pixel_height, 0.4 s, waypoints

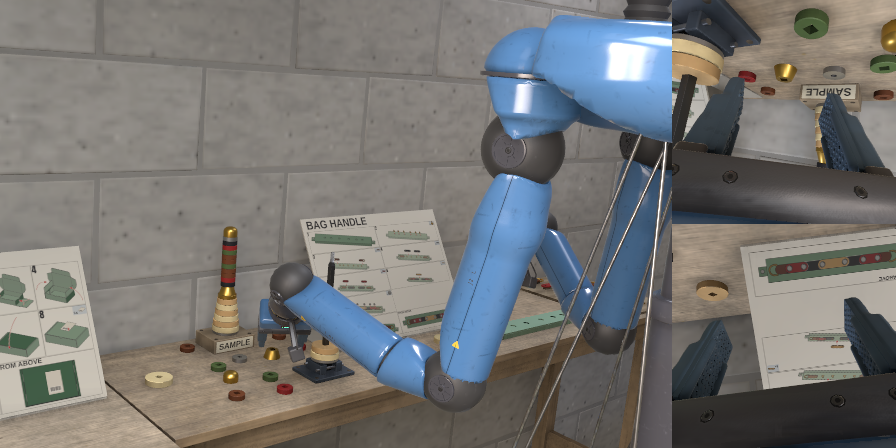R 370 492 1851, -48 74 47, -70 0 -71, 94. L -64 533 1477, -8 69 72, -99 0 -12, 63. Base. Camera 622, 2 20 98, 100 -8 0

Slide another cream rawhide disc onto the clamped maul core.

R475281129 L195341087500473500500 B500500500
